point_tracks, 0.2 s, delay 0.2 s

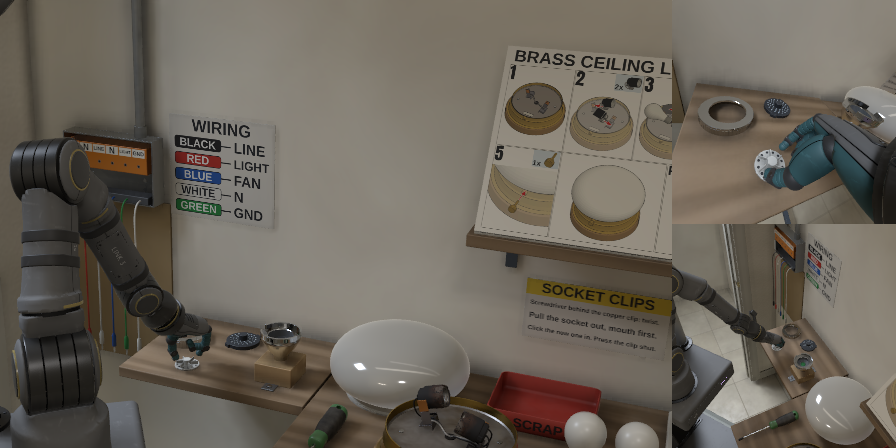R -265 231 1702, -20 76 62, 89 -11 43, 18, tips 13 18 104, 13 62 105, 5 37 62. Base. Camera 800, 3 -95 -32
0: (194.2, 304.9, 1.627)
1: (176.2, 354.0, 1.694)
2: (196.9, 350.3, 1.710)
3: (0.013, 0.018, 0.104)
4: (0.013, 0.062, 0.105)
5: (0.005, 0.037, 0.062)
base: (0.000, 0.000, 0.000)

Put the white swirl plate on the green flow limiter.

0: (193.5, 309.9, 1.634)
1: (177.7, 358.0, 1.703)
2: (194.1, 355.0, 1.716)
3: (0.013, 0.024, 0.104)
4: (0.013, 0.056, 0.105)
